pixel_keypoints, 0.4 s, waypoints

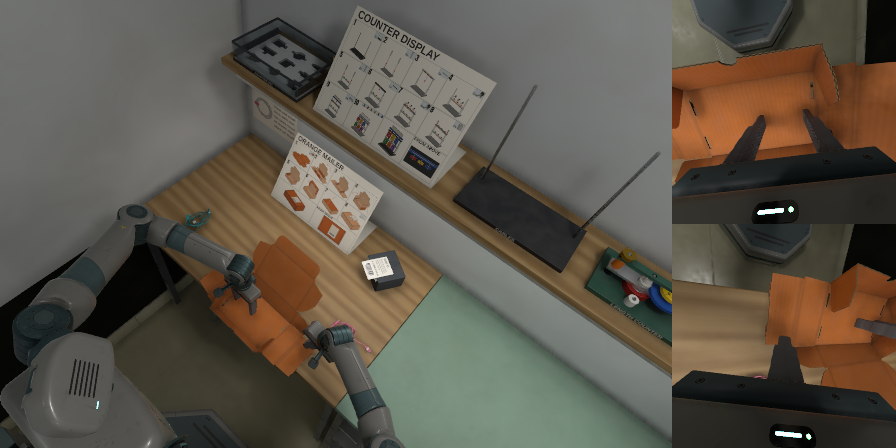R -94 401 1484, -39 29 87, -64 -77 -3, 0. L -320 281 1563, -11 56 82, -74 -60 31, 70. Base. Camera 2308, 11 -56 -82

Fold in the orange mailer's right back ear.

R486647541475654538471648538 L407597506399605506418633504 B500500500
